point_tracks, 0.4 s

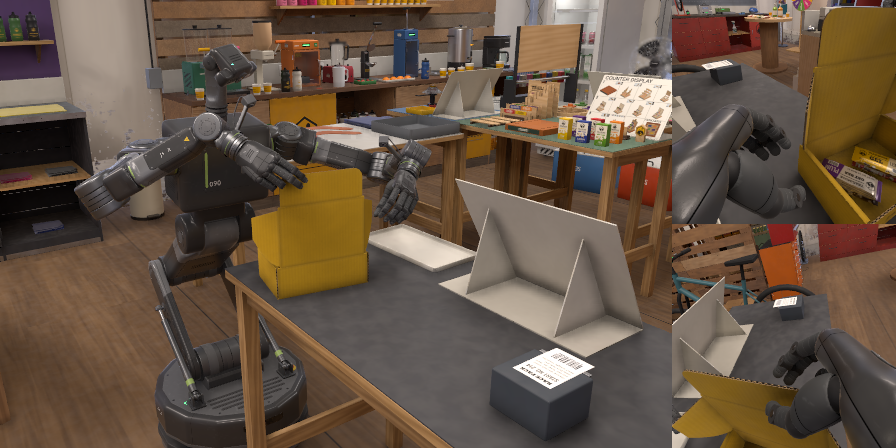R -88 -100 1391, 73 51 46, 39 24 -89, 26, tips 15 26 124, 23 68 126, 6 67 125, -10 40 65, -21 39 60. L 116 -27 1597, -58 82 -3, -21 -11 97, 44, tips 15 -17 124, 21 -76 125, 4 -76 125, -13 -77 121, -28 -79 109. Base. Camera 643, -2 -95 -32
0: (253.9, 148.5, 1.336)
1: (292.5, 176.8, 1.412)
2: (299.4, 180.5, 1.371)
3: (0.015, 0.026, 0.124)
4: (0.023, 0.068, 0.126)
5: (0.006, 0.067, 0.125)
6: (-0.010, 0.040, 0.065)
7: (-0.021, 0.039, 0.060)
10: (406.6, 174.6, 1.601)
11: (376.5, 211.2, 1.628)
12: (383.6, 213.5, 1.566)
13: (0.015, -0.017, 0.124)
14: (0.021, -0.076, 0.125)
15: (0.004, -0.076, 0.125)
16: (-0.013, -0.077, 0.121)
17: (-0.028, -0.079, 0.109)
base: (0.000, 0.000, 0.000)

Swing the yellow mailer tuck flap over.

0: (254.2, 148.7, 1.337)
1: (293.8, 177.6, 1.406)
2: (298.6, 180.2, 1.377)
3: (0.015, 0.033, 0.125)
4: (0.023, 0.057, 0.126)
5: (0.006, 0.059, 0.126)
6: (-0.010, 0.040, 0.066)
10: (406.8, 174.8, 1.601)
11: (376.6, 211.4, 1.628)
12: (383.7, 213.7, 1.566)
14: (0.021, -0.075, 0.125)
15: (0.004, -0.077, 0.125)
